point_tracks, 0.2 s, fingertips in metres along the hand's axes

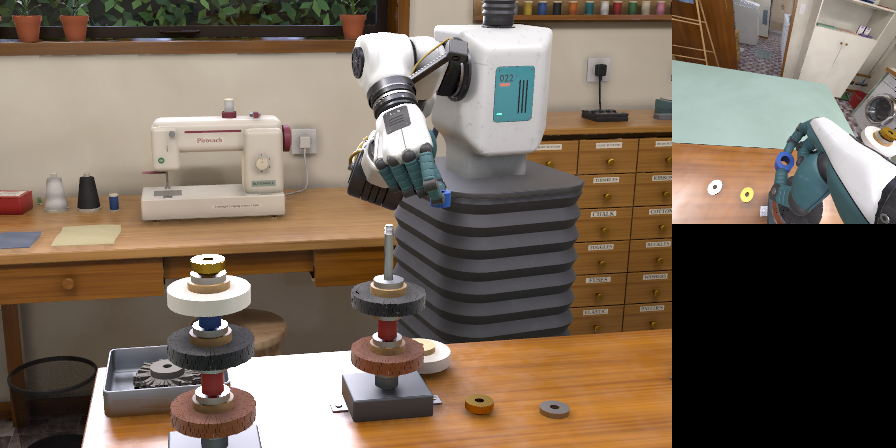R 136 -26 1130, 40 90 16, -17 25 -95, 11, tips 18 29 106, 18 65 108, 6 45 63, -10 42 56, -22 42 51. Base. Camera 551, 0 -97 -25
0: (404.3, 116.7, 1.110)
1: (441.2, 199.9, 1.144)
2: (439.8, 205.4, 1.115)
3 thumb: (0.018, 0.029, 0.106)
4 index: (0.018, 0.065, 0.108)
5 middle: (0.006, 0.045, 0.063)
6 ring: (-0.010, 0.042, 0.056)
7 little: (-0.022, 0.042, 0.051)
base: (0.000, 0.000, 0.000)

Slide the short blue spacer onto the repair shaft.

0: (368.8, 119.0, 1.119)
1: (406.1, 202.4, 1.148)
2: (404.7, 205.9, 1.129)
3 thumb: (0.018, 0.040, 0.101)
4 index: (0.020, 0.053, 0.102)
5 middle: (0.006, 0.044, 0.063)
6 ring: (-0.011, 0.042, 0.057)
7 little: (-0.022, 0.042, 0.050)
